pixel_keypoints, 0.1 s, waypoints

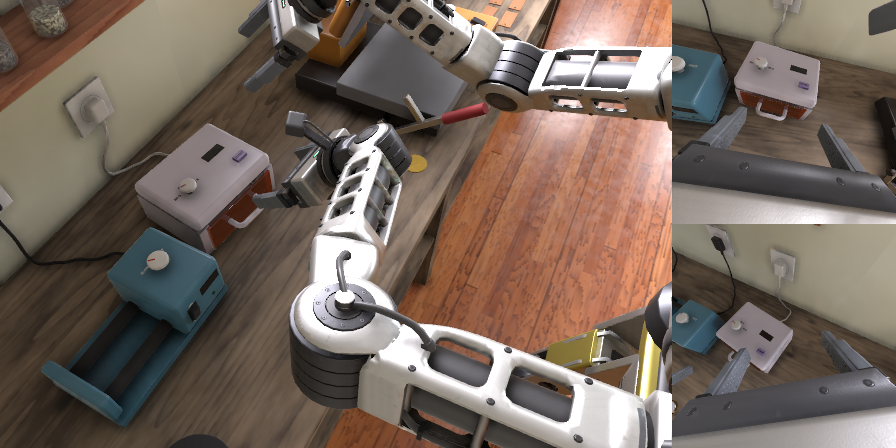R -130 -256 831, -70 41 59, -16 -89 43, 100. L -80 -71 825, -64 6 76, 52 -69 50, 100. Camera 770, -2 -59 -81

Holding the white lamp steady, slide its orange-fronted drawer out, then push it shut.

R466171499419293499411204499 L497411501
